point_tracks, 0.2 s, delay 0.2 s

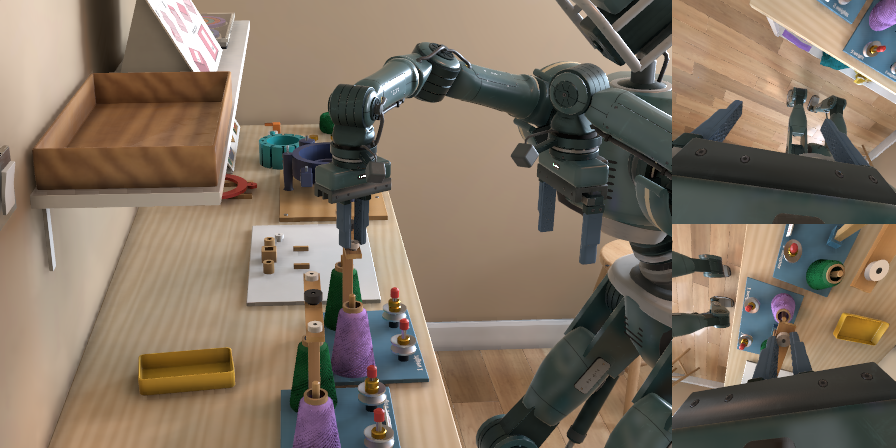R 26 21 1572, 0 93 37, -82 21 -53, 18. L 316 20 1398, 0 93 36, -27 -35 90, 110. Base. Camera 830, 0 -93 -36
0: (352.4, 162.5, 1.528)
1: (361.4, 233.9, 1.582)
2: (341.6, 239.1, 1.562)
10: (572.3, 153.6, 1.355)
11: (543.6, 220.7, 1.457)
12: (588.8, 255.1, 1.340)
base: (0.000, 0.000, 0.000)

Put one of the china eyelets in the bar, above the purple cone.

0: (352.2, 164.8, 1.530)
1: (364.3, 235.3, 1.587)
2: (338.2, 242.2, 1.561)
